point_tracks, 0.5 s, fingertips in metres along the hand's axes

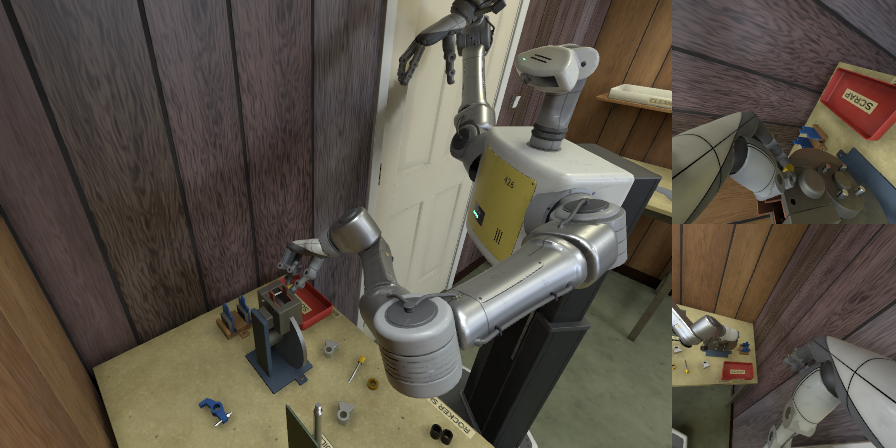R 231 -360 892, -3 85 53, -99 3 -10, 104, tips 9 -10 133, 25 112 135, 7 113 135, -11 113 131. L -110 148 871, -46 88 11, 66 42 -62, 0, tips 17 -39 134, 18 -61 135, 7 -47 78, -11 -43 69. Base. Camera 817, 3 -85 -53
0: (436.3, 23.5, 0.828)
1: (451.4, 78.8, 0.899)
2: (403.4, 78.2, 0.886)
3 thumb: (0.009, -0.010, 0.133)
4 index: (0.025, 0.112, 0.135)
5 middle: (0.007, 0.113, 0.135)
6 ring: (-0.011, 0.113, 0.131)
10: (312.2, 240.6, 0.858)
11: (292.4, 286.0, 0.864)
12: (287.6, 281.7, 0.877)
13 thumb: (0.017, -0.039, 0.134)
14 index: (0.018, -0.061, 0.135)
15 middle: (0.007, -0.047, 0.078)
16 ring: (-0.011, -0.043, 0.069)
base: (0.000, 0.000, 0.000)

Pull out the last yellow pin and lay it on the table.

0: (436.6, 23.4, 0.828)
1: (451.7, 78.8, 0.898)
2: (403.7, 78.1, 0.885)
10: (313.3, 240.5, 0.858)
11: (293.4, 285.9, 0.865)
12: (288.6, 281.5, 0.877)
13 thumb: (0.023, -0.083, 0.107)
14 index: (0.028, -0.015, 0.102)
15 middle: (0.007, -0.047, 0.072)
16 ring: (-0.011, -0.044, 0.063)
